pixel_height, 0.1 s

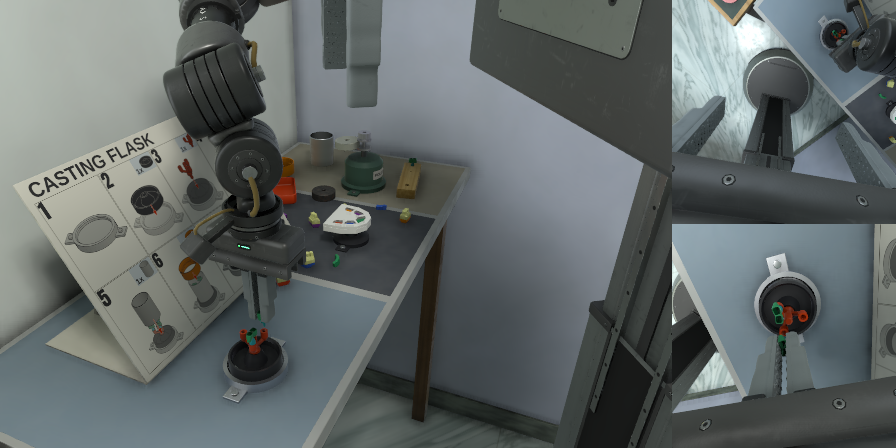R -98 425 555, 0 100 0, -91 0 42, 7. L 8 96 430, 0 100 0, -16 0 99, 110. Base. Camera 519, 0 48 88, 100 1 0

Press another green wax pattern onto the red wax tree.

R262315084500503500497 L346068423 B500500500
